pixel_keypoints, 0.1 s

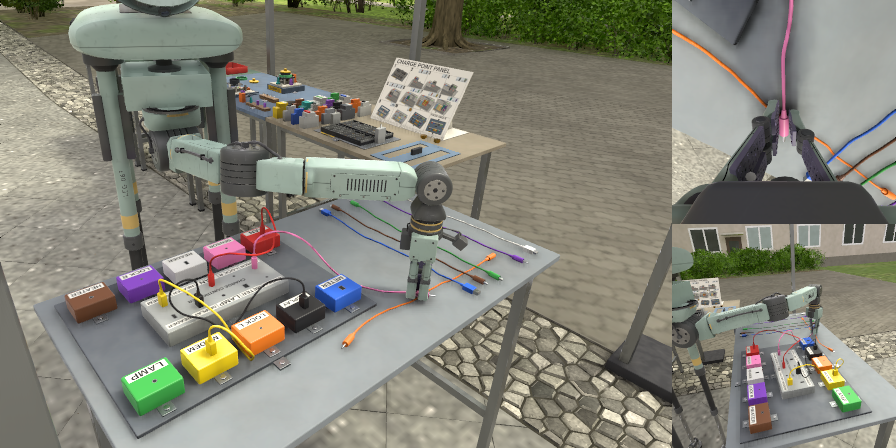R 175 139 1056, -3 89 46, 19 -45 87, 12. Base. Camera 628, 3 -89 -46

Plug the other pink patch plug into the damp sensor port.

R586516496581594499580585493 B500500500
